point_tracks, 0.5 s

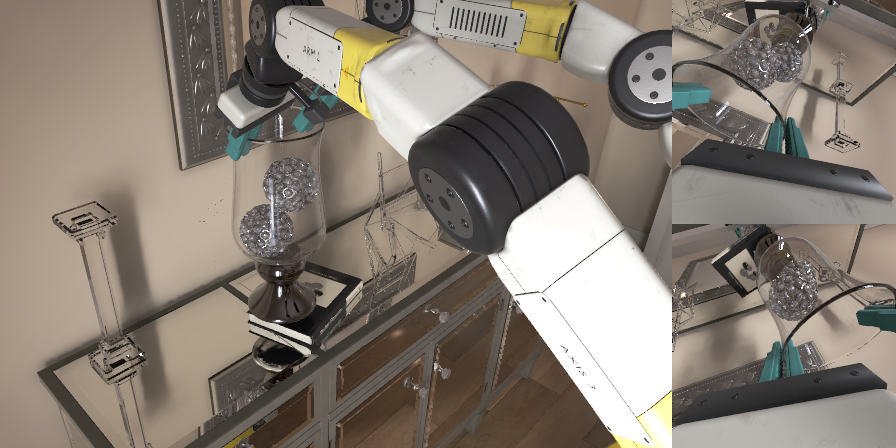R -52 -173 989, -54 53 65, -66 21 -72, 8. L -150 -117 893, -36 44 82, -64 52 -56, 7. Camera 747, 1 -86 -50
0: (342.8, 72.0, 0.911)
1: (309.9, 120.8, 0.999)
2: (298.5, 122.2, 0.979)
10: (256.9, 98.8, 0.795)
11: (230.9, 151.0, 0.886)
12: (243.9, 143.1, 0.901)

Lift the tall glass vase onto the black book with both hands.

0: (356.4, 65.6, 0.942)
1: (321.0, 113.8, 1.026)
2: (313.3, 114.6, 1.011)
10: (274.6, 90.6, 0.824)
11: (250.1, 140.2, 0.918)
12: (259.5, 134.5, 0.929)
